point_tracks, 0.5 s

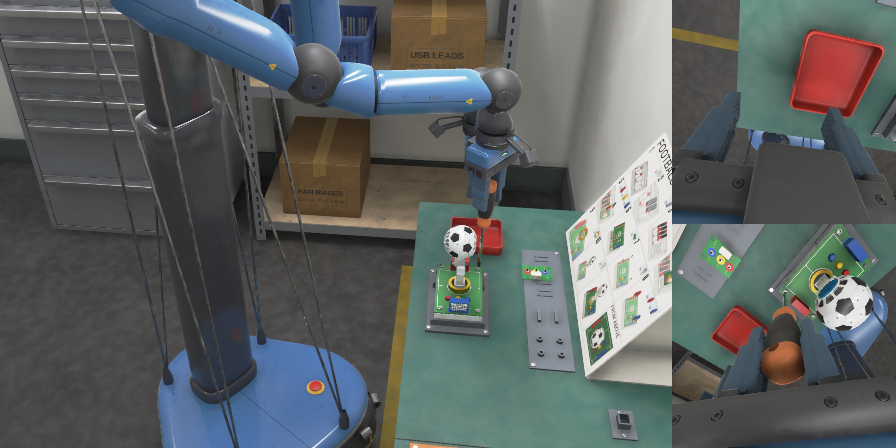R 282 -48 1444, 2 80 60, -72 43 -55, 33. L 296 -94 1668, 3 80 60, -14 60 -79, 82. Base. Camera 1045, -3 -80 -60
0: (492.4, 141.8, 1.372)
1: (494.7, 191.5, 1.458)
2: (477.3, 203.3, 1.429)
10: (477.0, 130.9, 1.596)
11: (472.5, 192.9, 1.628)
12: (472.6, 166.5, 1.709)
base: (0.000, 0.000, 0.000)

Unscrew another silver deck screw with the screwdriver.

0: (491.4, 141.6, 1.370)
1: (490.8, 198.2, 1.438)
2: (480.1, 196.3, 1.444)
10: (476.6, 130.7, 1.596)
11: (472.2, 192.7, 1.628)
12: (472.3, 166.3, 1.708)
